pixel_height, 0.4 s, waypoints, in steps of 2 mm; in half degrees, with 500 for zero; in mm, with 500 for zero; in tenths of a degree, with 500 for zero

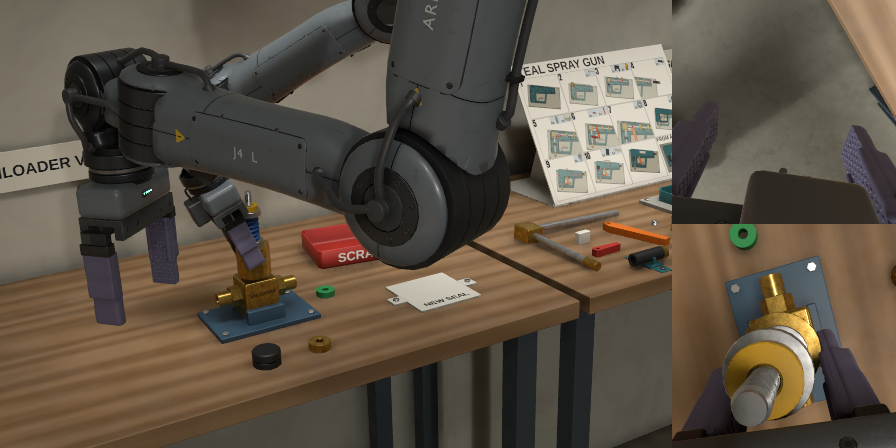R -156 462 1222, 34 93 14, 38 0 -93, 49. L -220 349 828, 0 100 0, 34 0 94, 94. Base. Camera 1421, -2 33 94, 100 5 0

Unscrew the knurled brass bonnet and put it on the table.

R249250480501393499490 L138290536500500500500
